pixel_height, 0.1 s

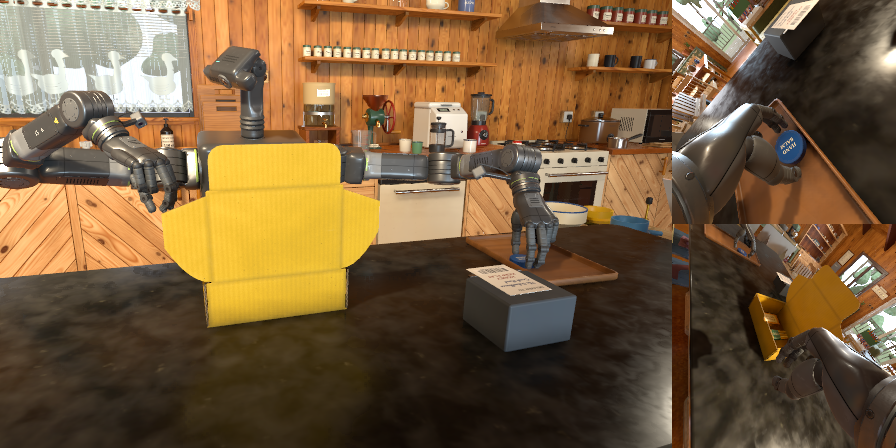R -335 200 848, 16 98 -7, 91 -17 -37, 21, tips 15 29 125, 24 64 125, 6 65 125, -10 40 66, -21 39 59. L 413 328 943, 0 100 0, -6 0 100, 67, tips 15 -6 124, 24 -88 125, 6 -87 125, -10 -41 66, -22 -39 59. Base. Camera 353, 0 27 96, 100 -1 0

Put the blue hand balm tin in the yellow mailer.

R158204153500500500499t500501499i500500500m500500500r500500500l500500500 L523258018500500500501t500500500i500500500m500500500r500500499l500500499 B500500500
